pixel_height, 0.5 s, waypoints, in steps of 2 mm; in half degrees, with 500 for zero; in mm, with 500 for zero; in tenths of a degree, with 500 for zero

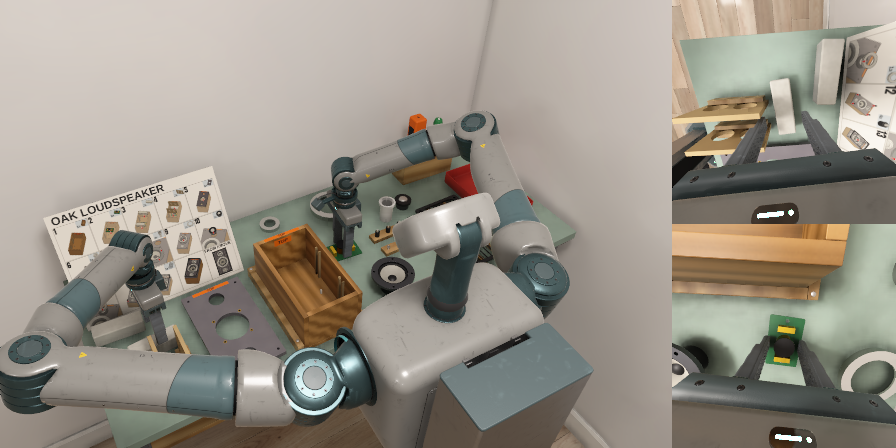R 42 1168 1179, 0 100 0, -42 0 91, 52. L -401 1107 838, 0 100 0, -58 0 82, 65. Base. Camera 1990, 1 68 74, 100 -2 0

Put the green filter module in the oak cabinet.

R341245411500500500493 L154326441
